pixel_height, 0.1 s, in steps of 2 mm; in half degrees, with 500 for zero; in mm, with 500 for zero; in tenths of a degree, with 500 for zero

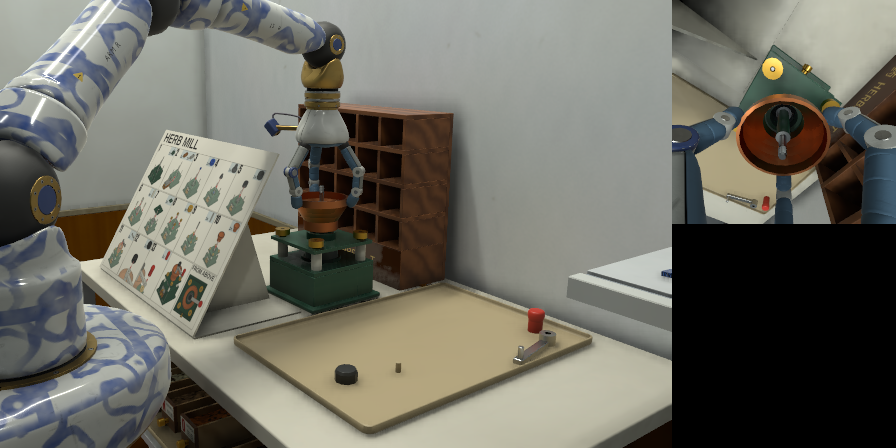R -22 222 1124, 0 100 -1, 73 0 68, 89, tips 0 -53 147, 45 25 147, -45 26 147. Base. Camera 1219, 0 23 97, 100 -1 0

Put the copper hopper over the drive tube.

R320196498500500500485t500508500i489493499m511495499 B500500500
